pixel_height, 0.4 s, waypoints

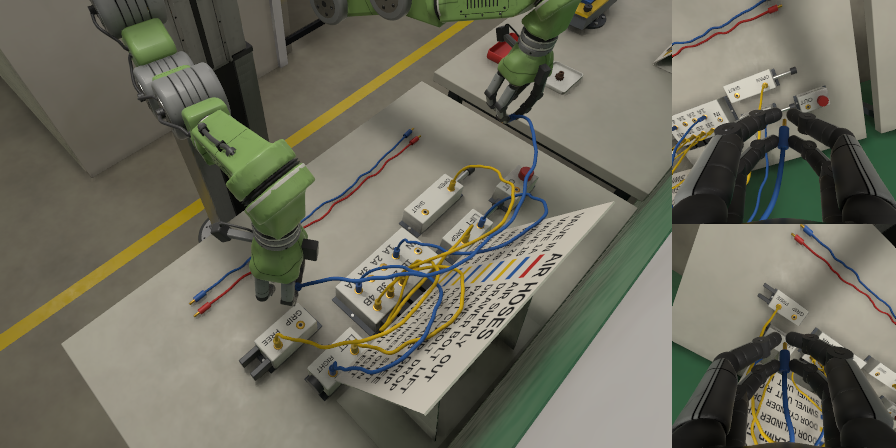R -90 636 320, -6 100 1, 18 0 98, 4, tips 18 -10 146, 18 10 147, -18 12 147, -18 -12 147. L 334 635 705, -1 100 5, 92 -1 40, 4, tips 18 10 147, 18 -10 147, -18 -12 147, -18 12 147. Base. Camera 939, -1 83 56, 100 1 0

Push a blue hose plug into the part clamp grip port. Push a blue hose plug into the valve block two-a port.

R290287295495519479499t500500500i500500500m500481492r500519492 L481140296481477490499t500501500i500500500m500519492r500481492 B500500500
